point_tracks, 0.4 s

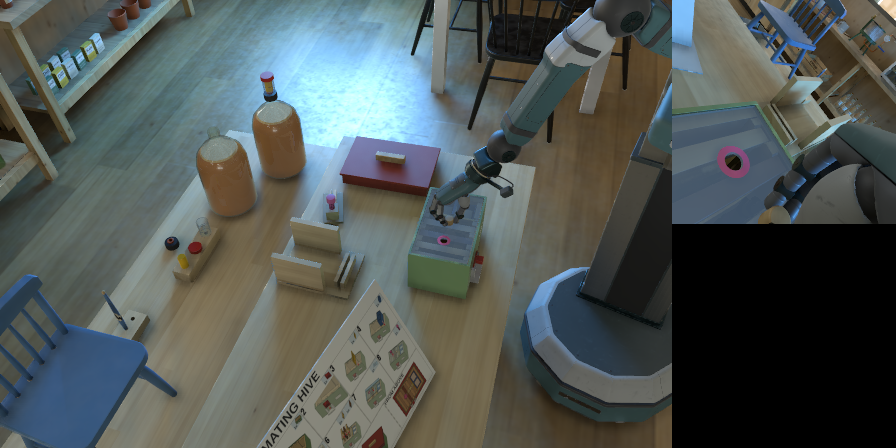R 283 -11 1489, 7 68 73, -99 11 -1, 13, tips 15 31 125, 21 58 125, 4 60 125. Base. Camera 2065, -8 -67 -74
0: (451.9, 183.3, 1.401)
1: (455.0, 217.8, 1.489)
2: (441.9, 219.3, 1.488)
3: (0.015, 0.031, 0.125)
4: (0.021, 0.058, 0.125)
5: (0.004, 0.060, 0.125)
base: (0.000, 0.000, 0.000)

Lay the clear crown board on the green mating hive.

0: (452.0, 184.4, 1.404)
1: (454.7, 218.8, 1.491)
2: (442.3, 220.1, 1.491)
3: (0.015, 0.030, 0.125)
4: (0.021, 0.059, 0.126)
